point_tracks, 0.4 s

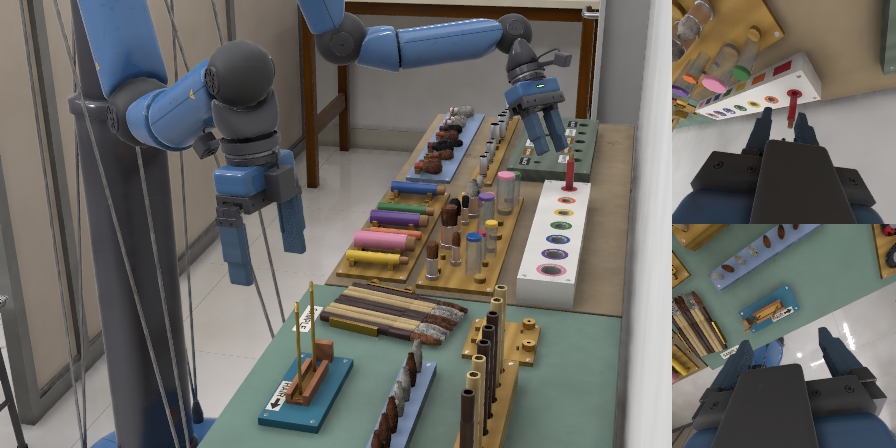R -81 41 1198, 12 94 33, -56 33 -76, 94. L 393 -143 1833, 29 94 -16, 86 -19 47, 34. Base. Camera 704, -2 -92 -39
0: (252.6, 160.8, 1.159)
1: (295.2, 240.5, 1.242)
2: (237.3, 275.0, 1.155)
10: (529.1, 84.2, 1.852)
11: (561.4, 142.6, 1.845)
12: (538.7, 147.0, 1.820)
base: (0.000, 0.000, 0.000)

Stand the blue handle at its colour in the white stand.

0: (252.7, 161.0, 1.159)
1: (295.4, 240.6, 1.242)
2: (237.4, 275.1, 1.155)
10: (516.6, 78.8, 1.829)
11: (537.4, 141.7, 1.854)
12: (517.8, 145.8, 1.821)
